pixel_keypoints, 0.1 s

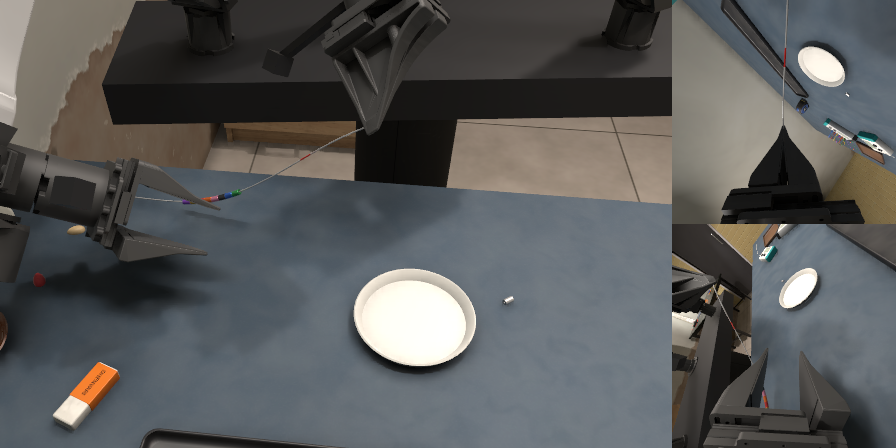R -129 4 625, 86 25 45, -28 96 1, 42. L 31 -94 601, 25 90 -35, 59 15 80, 0. Camera 525, 1 -72 -70

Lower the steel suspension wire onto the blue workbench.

R236455500 L500193500
